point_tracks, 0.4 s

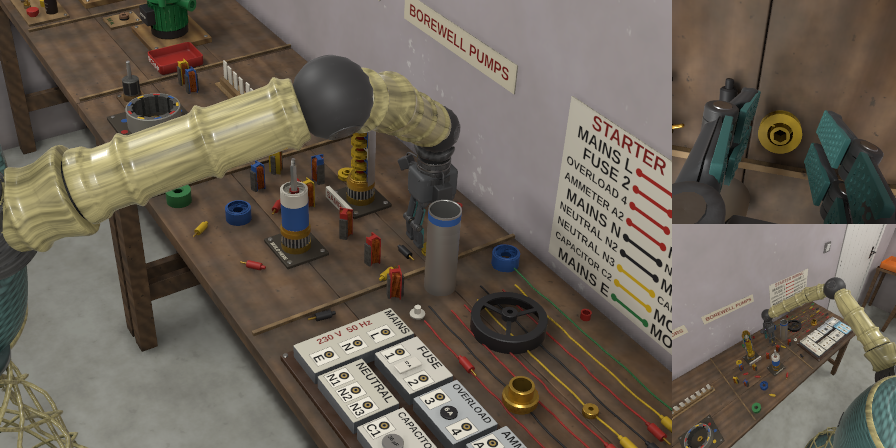R 182 13 2010, 0 81 59, 91 -25 34, 50. Base. Camera 1248, -1 -80 -59
0: (431.7, 178.2, 1.940)
1: (412.4, 233.9, 1.999)
2: (444.0, 225.0, 2.022)
base: (0.000, 0.000, 0.000)

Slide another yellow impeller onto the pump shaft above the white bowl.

0: (430.9, 187.2, 1.951)
1: (412.1, 242.7, 2.008)
2: (442.7, 232.8, 2.035)
